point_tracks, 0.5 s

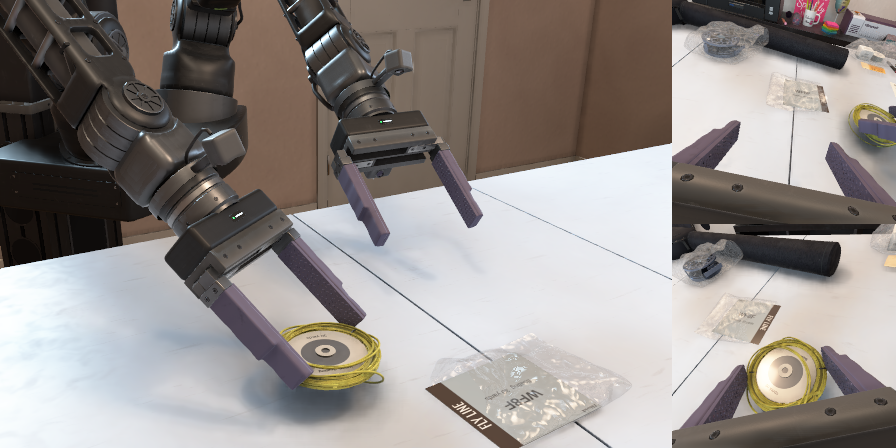R -11 102 647, 68 73 -7, -44 33 -83, 94. L 100 -2 819, 37 80 -48, -89 16 -42, 110. Camera 388, 1 -93 -37
0: (229.9, 239.3, 0.656)
1: (350.1, 311.4, 0.695)
2: (289.8, 372.1, 0.600)
10: (381.7, 140.5, 0.876)
11: (374.1, 231.2, 0.792)
12: (473.2, 212.1, 0.846)

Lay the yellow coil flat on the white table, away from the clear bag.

0: (224.3, 234.9, 0.662)
1: (343.7, 306.7, 0.700)
2: (283.7, 365.6, 0.606)
10: (381.5, 140.3, 0.876)
11: (373.8, 231.0, 0.792)
12: (473.0, 211.8, 0.846)
